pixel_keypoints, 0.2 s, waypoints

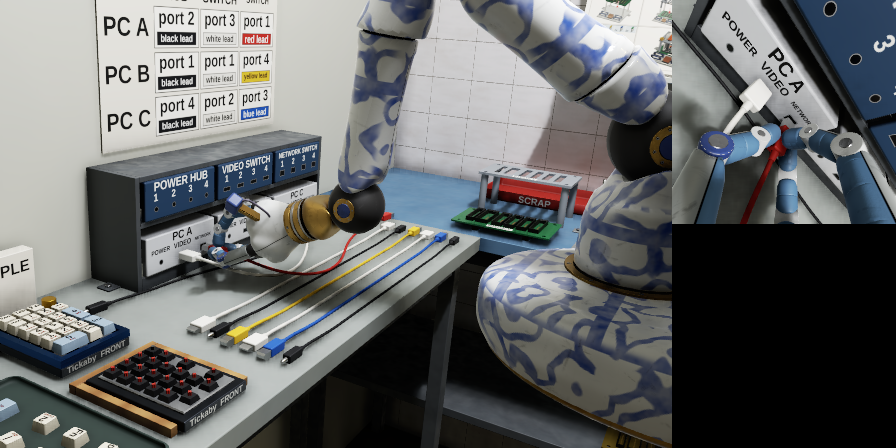R -175 34 1017, -81 23 55, 34 -58 74, 6, tips 0 -12 146, 6 3 141, -9 10 146. Base. Camera 383, 6 -95 -29

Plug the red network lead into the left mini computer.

R441504503378538504385525501t500519489i488493491m522483483 B500500500
